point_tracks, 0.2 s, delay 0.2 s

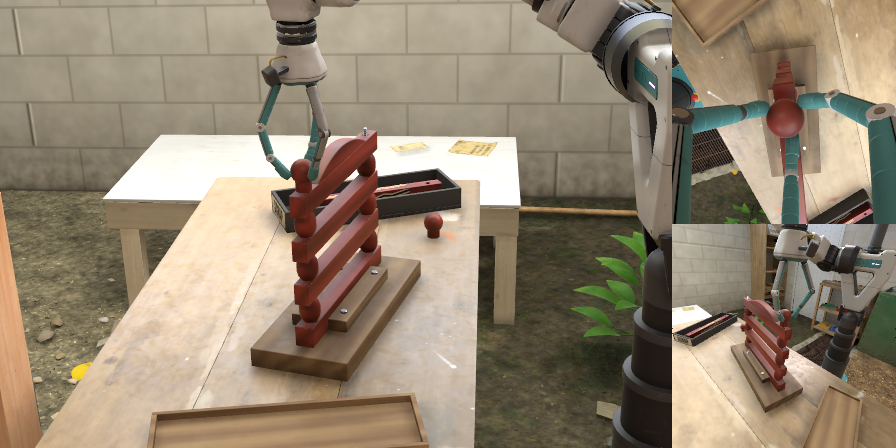R -50 -84 1652, 4 92 39, -54 -31 78, 36, tips 0 -24 198, 26 7 199, -14 19 198. Base. Camera 1612, -4 -92 -39
0: (299.0, 94.0, 1.606)
1: (312.5, 173.6, 1.630)
2: (293.9, 164.0, 1.674)
3: (0.000, -0.024, 0.198)
4: (0.026, 0.007, 0.199)
5: (-0.014, 0.019, 0.198)
base: (0.000, 0.000, 0.000)

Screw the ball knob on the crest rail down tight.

0: (299.2, 94.1, 1.606)
1: (313.4, 174.0, 1.629)
2: (293.4, 163.6, 1.677)
3: (0.000, -0.025, 0.198)
4: (0.027, 0.012, 0.199)
5: (-0.019, 0.014, 0.198)
